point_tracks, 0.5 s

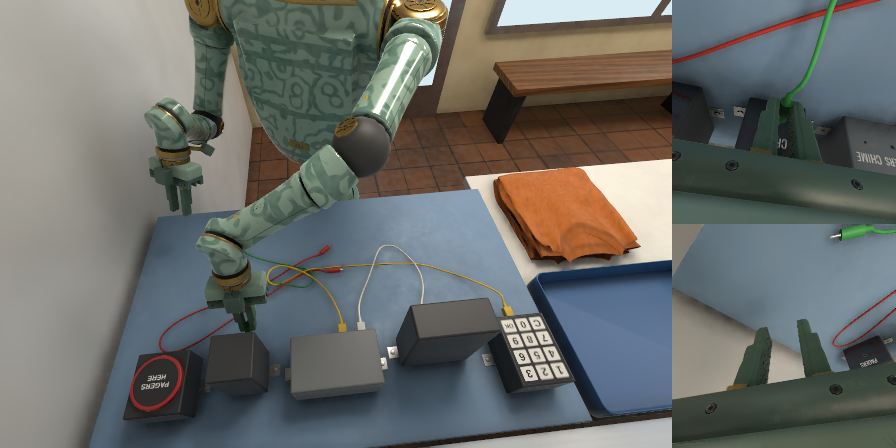R -377 -39 763, -14 85 50, 92 31 -26, 28. L -186 211 664, 6 86 51, 100 -9 4, 11. Base. Camera 709, -2 -59 -80
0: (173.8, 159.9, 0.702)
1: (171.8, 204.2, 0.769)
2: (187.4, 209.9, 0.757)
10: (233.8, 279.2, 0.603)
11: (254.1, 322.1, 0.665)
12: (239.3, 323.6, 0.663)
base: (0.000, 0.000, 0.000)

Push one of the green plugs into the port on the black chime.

0: (173.9, 159.8, 0.702)
1: (172.0, 204.1, 0.769)
2: (187.5, 209.9, 0.757)
10: (232.5, 288.5, 0.597)
11: (250.3, 331.2, 0.658)
12: (240.7, 332.2, 0.657)
